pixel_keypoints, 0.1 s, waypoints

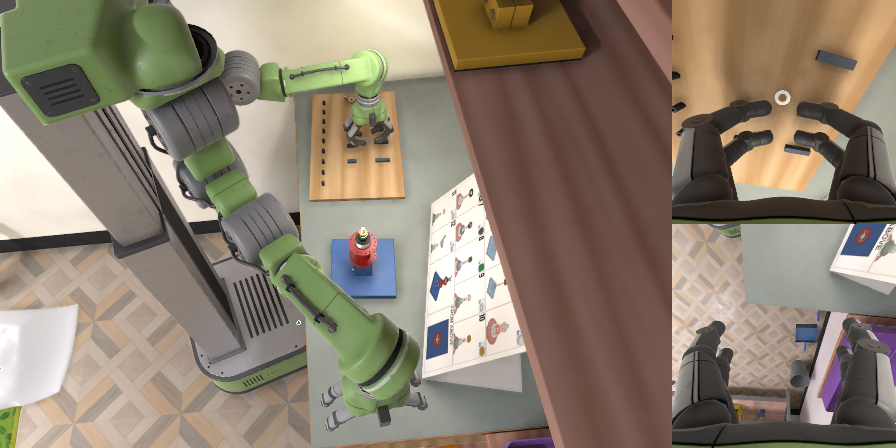R 60 284 764, 5 53 85, 98 -19 7, 126, tips 18 -74 147, 18 74 147, -18 74 147, -18 -74 147. L 91 -237 1358, 5 53 84, 97 -22 7, 24, tips 18 20 130, 18 -20 131, -18 -19 130, -18 19 131. Base. Camera 1062, -5 -53 -85

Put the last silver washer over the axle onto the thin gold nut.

R538736501492780500581749500 L530337515537381514525384514t500500500i500500500m500500500r500500500 B500500500
